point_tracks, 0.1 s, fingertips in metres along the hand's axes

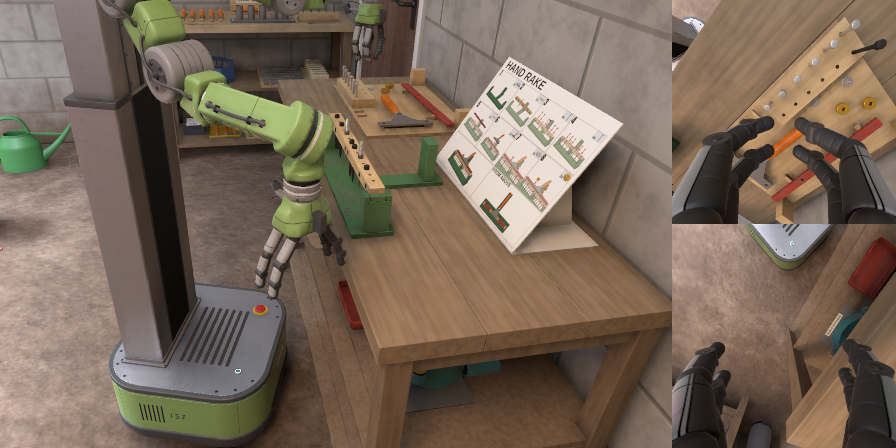R -58 79 924, -4 84 54, 75 -33 57, 126, tips 18 -74 147, 18 74 147, -18 74 147, -18 -74 147. L 95 -508 1617, -4 85 52, 55 -42 73, 22, tips 18 19 147, 18 -19 147, -18 -19 147, -18 19 147. Base. Camera 1399, 4 -84 -54
0: (301.5, 209.0, 0.860)
1: (266.1, 285.4, 0.883)
2: (333.3, 253.3, 0.966)
3 thumb: (0.018, -0.074, 0.147)
4 index: (0.018, 0.074, 0.147)
5 middle: (-0.018, 0.074, 0.147)
6 ring: (-0.018, -0.074, 0.147)
10: (369.6, 12.0, 1.554)
11: (370.1, 52.8, 1.632)
12: (363.1, 55.5, 1.602)
13 thumb: (0.018, 0.019, 0.147)
14 index: (0.018, -0.019, 0.147)
15 middle: (-0.018, -0.019, 0.147)
16 ring: (-0.018, 0.019, 0.147)
base: (0.000, 0.000, 0.000)

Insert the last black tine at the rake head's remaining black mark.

0: (301.6, 208.9, 0.860)
1: (266.1, 285.3, 0.883)
2: (333.3, 253.3, 0.966)
10: (367.8, 8.0, 1.602)
11: (368.4, 47.7, 1.681)
12: (361.6, 50.3, 1.651)
